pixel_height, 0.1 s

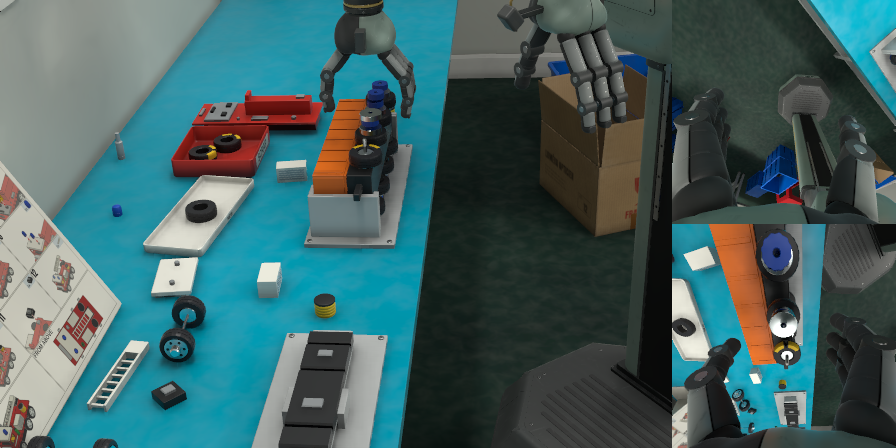R 6 621 1501, -1 100 0, 99 1 -15, 102, tips 0 -62 145, 23 59 147, 0 58 147, -23 60 147. L 237 489 1164, 0 100 0, -49 0 87, 126, tips 0 76 145, 23 -74 147, 0 -74 147, -23 -74 147. Base. Camera 808, -3 49 87, 100 7 0

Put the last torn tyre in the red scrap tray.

R365109188500500500485t500506500i500489500m500489500r500489500 L560095318500500500500 B500500500
